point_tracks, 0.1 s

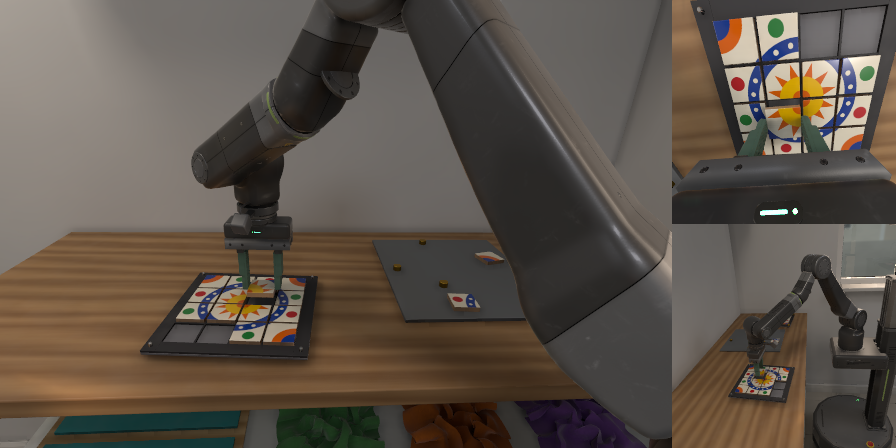R -135 106 678, -2 94 34, -100 -2 0, 47. Base. Camera 387, 3 -94 -34
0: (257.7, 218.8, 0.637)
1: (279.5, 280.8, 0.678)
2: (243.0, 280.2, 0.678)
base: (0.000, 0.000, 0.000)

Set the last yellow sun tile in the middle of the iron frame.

0: (256.1, 223.5, 0.637)
1: (275.1, 285.3, 0.678)
2: (243.6, 284.4, 0.678)
